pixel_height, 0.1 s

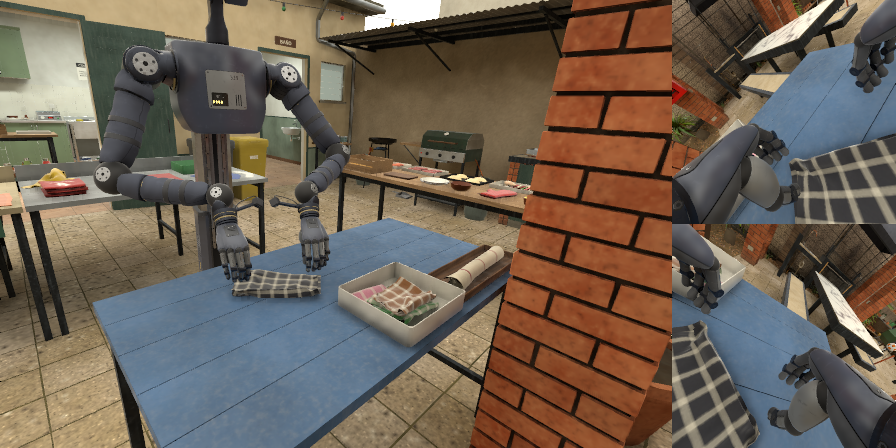R -239 436 837, 5 100 -3, 50 -5 -86, 42, tips 15 18 125, 21 75 126, 4 75 125, -12 76 122, -28 78 109. L -64 437 911, -1 100 -7, -32 7 95, 42, tips 15 -18 125, 21 -75 125, 4 -75 126, -13 -76 121, -27 -78 109. Base. Camera 529, 1 32 95, 100 -4 0

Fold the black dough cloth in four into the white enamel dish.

R243271095501487498501t500500500i500500500m500501500r500500500l500500500 L304259094501490501501t500500500i500500500m500499500r500500500l500500500 B500500500
